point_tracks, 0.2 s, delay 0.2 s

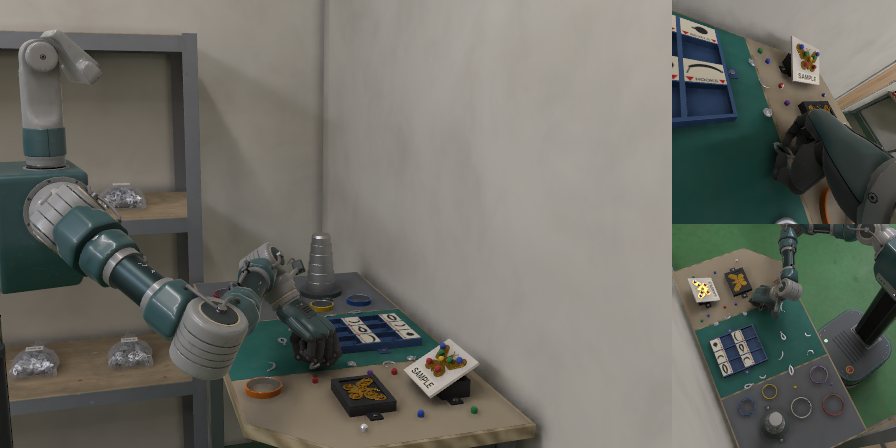R -38 277 1379, 1 97 22, 89 9 -45, 5, tips 18 32 106, 19 60 108, 7 44 69, -10 40 62, -21 39 56. Base. Camera 573, 1 -98 -22
0: (314.3, 307.6, 1.352)
1: (309.7, 365.3, 1.385)
2: (320.9, 367.7, 1.373)
3: (0.018, 0.032, 0.106)
4: (0.019, 0.060, 0.108)
5: (0.007, 0.044, 0.069)
6: (-0.010, 0.040, 0.062)
7: (-0.021, 0.039, 0.056)
base: (0.000, 0.000, 0.000)

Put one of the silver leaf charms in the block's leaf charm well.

0: (301.7, 296.7, 1.347)
1: (314.2, 352.1, 1.386)
2: (323.0, 352.1, 1.376)
3: (0.018, 0.033, 0.105)
4: (0.019, 0.055, 0.105)
5: (0.007, 0.044, 0.065)
6: (-0.010, 0.041, 0.058)
7: (-0.021, 0.040, 0.052)
